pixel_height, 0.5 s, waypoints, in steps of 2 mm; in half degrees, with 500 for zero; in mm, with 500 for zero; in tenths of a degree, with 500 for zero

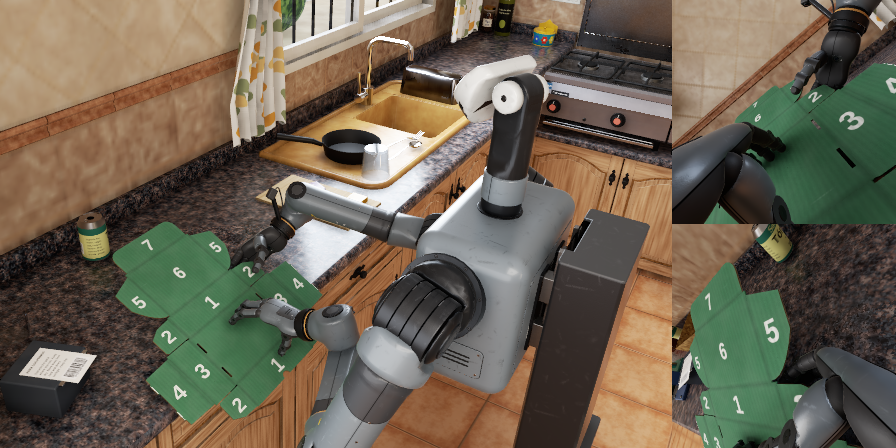R -177 894 1307, -17 22 -96, -75 60 27, 62, tips 17 8 124, 27 86 125, 6 87 124, -16 87 121. L -124 954 1176, -46 85 27, 74 53 -41, 96, tips 17 12 122, 29 -106 123, 6 -107 124, -18 -107 121. Base. Camera 1866, 2 50 87, 100 -4 0

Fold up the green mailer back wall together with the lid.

R242277481510483514499t500500500i500499500m500499500r501493500 L259330455481500467497t502494501i500500501m500504501r500500500 B500500500
